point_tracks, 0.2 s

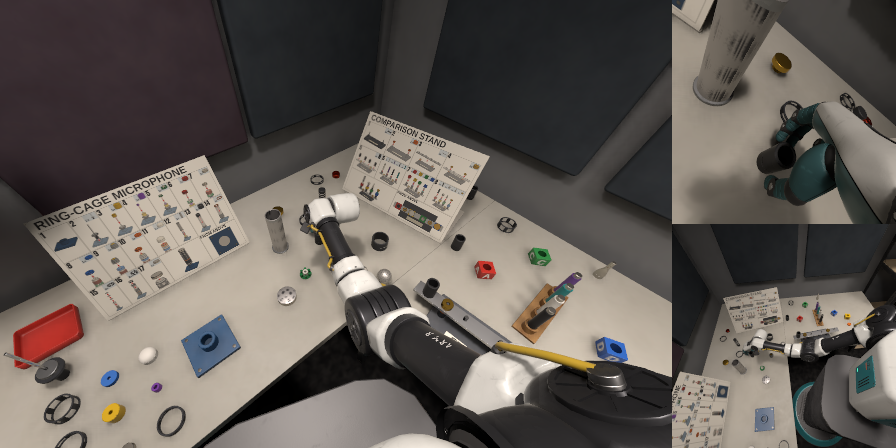R -54 32 902, 0 66 75, -57 -61 54, 43, tips 15 18 124, 24 76 125, 6 75 125, -10 40 66, -21 39 59. Base. Head -18 48. Camera 736, 0 -67 -75
0: (316.5, 206.6, 0.812)
1: (323.8, 239.2, 0.885)
2: (313.3, 226.8, 0.919)
3: (0.015, 0.018, 0.124)
4: (0.024, 0.076, 0.125)
5: (0.006, 0.075, 0.125)
6: (-0.010, 0.040, 0.066)
7: (-0.021, 0.039, 0.059)
base: (0.000, 0.000, 0.000)
head: (-0.315, 0.839)

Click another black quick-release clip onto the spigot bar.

0: (316.7, 206.5, 0.812)
1: (323.3, 238.3, 0.887)
2: (314.0, 227.5, 0.917)
3: (0.015, 0.022, 0.124)
4: (0.024, 0.071, 0.125)
5: (0.006, 0.070, 0.125)
